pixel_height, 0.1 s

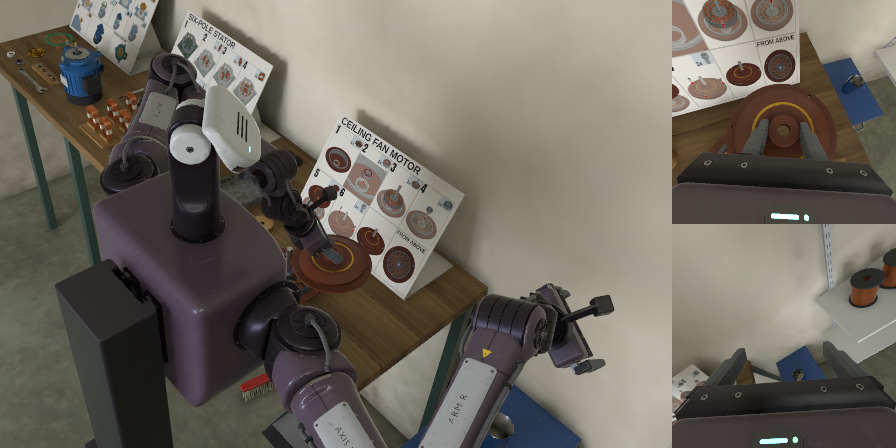R 466 840 716, 66 57 49, 35 33 -87, 110. L 87 1090 1117, 56 80 22, 35 1 -94, 44. Base. Camera 1266, 6 67 74, 100 -9 0

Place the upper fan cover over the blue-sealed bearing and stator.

R578328426500500500500 L313240179499507500488 B500500500
